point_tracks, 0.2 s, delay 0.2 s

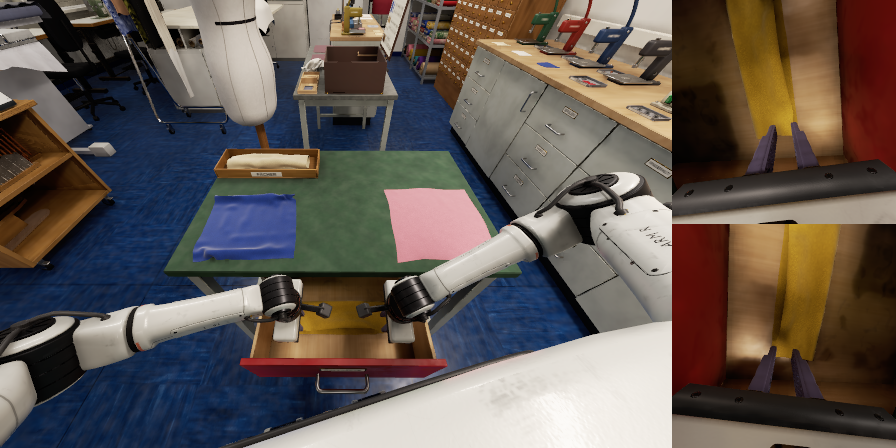R 139 274 628, 0 55 84, 2 -84 55, 28. L -104 272 628, 1 55 84, -1 84 -54, 27. Base. Head -14 49. Camera 1290, 0 -66 -75
0: (394.3, 311.7, 0.527)
1: (385.6, 330.3, 0.615)
2: (383.8, 311.8, 0.641)
10: (290.4, 310.8, 0.528)
11: (297.2, 329.2, 0.616)
12: (298.9, 311.3, 0.641)
base: (0.000, 0.000, 0.000)
head: (-0.250, 0.851)

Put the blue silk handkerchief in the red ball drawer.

0: (396.7, 306.1, 0.506)
1: (387.7, 328.6, 0.589)
2: (385.5, 308.9, 0.618)
10: (288.6, 305.2, 0.507)
11: (295.5, 327.7, 0.591)
12: (297.6, 308.1, 0.620)
head: (-0.250, 0.850)
